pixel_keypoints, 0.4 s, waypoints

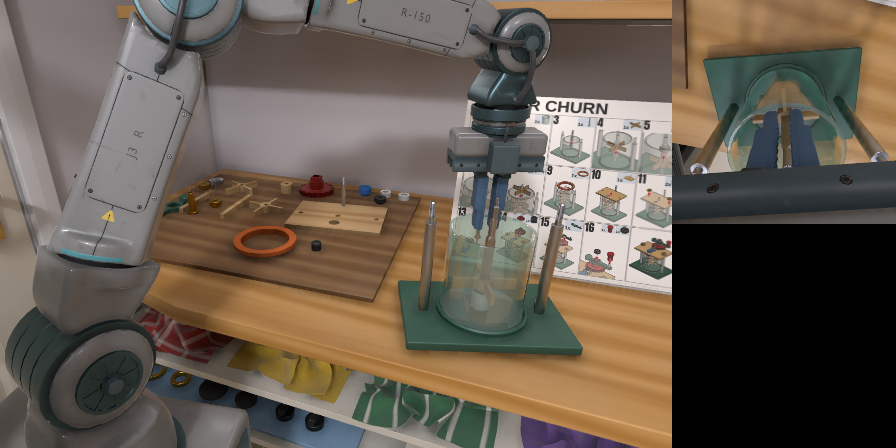R 203 -7 613, 1 91 41, 100 1 -4, 10. Base. Camera 390, 0 -91 -42

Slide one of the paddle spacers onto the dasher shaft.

R630284520603422502641418520 B500500500
